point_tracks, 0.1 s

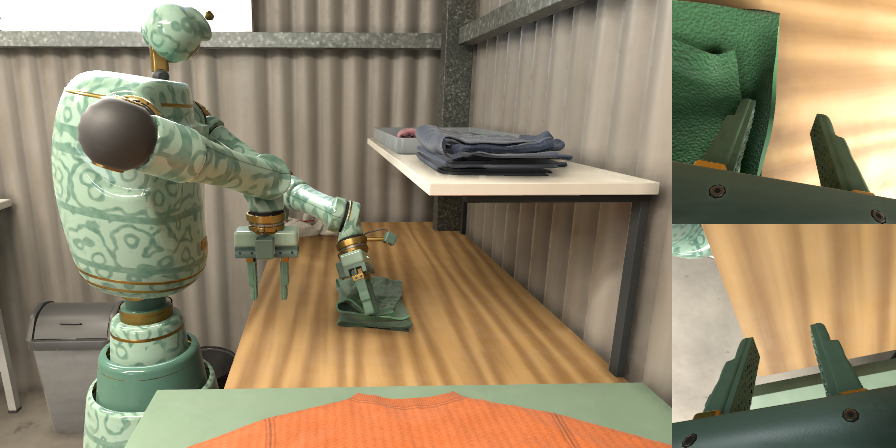R -123 126 930, 1 97 24, 100 -1 2, 43. L 75 179 1069, 28 94 -21, -23 -15 -96, 47. Base. Camera 1229, 0 -97 -23
0: (265.8, 228.1, 0.902)
1: (251.2, 291.4, 0.930)
2: (285.6, 290.9, 0.931)
10: (354.0, 253.5, 1.094)
11: (367.8, 307.4, 1.037)
12: (372.8, 307.0, 1.101)
base: (0.000, 0.000, 0.000)

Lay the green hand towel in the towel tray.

0: (265.8, 228.0, 0.902)
1: (251.2, 291.3, 0.930)
2: (285.6, 290.8, 0.931)
10: (352.9, 240.0, 1.092)
11: (367.6, 293.8, 1.039)
12: (372.2, 293.0, 1.104)
